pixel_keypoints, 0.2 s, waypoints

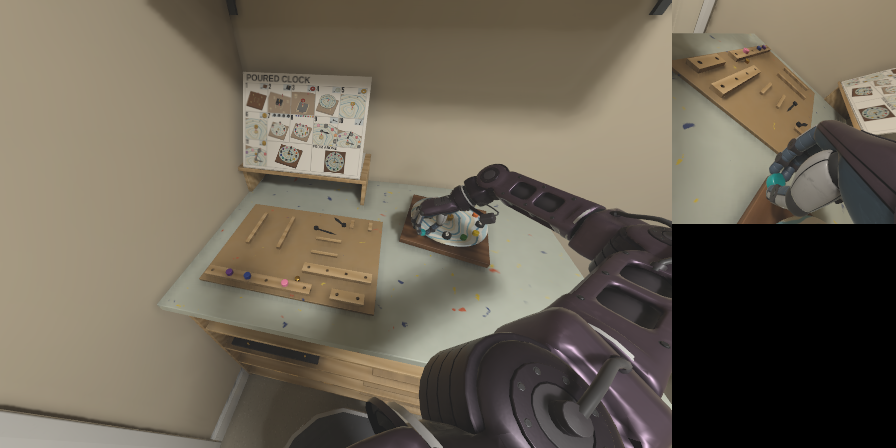R 243 18 622, -8 71 70, -96 -24 14, 9, tips 12 28 104, 20 48 106, 5 51 105, -9 36 47, -18 35 43. Base. Head -34 44. Camera 529, 0 -72 -69

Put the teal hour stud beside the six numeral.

R611450550597501545590498544t503518493i498491496m500492497r500500500l500500500 B500500500
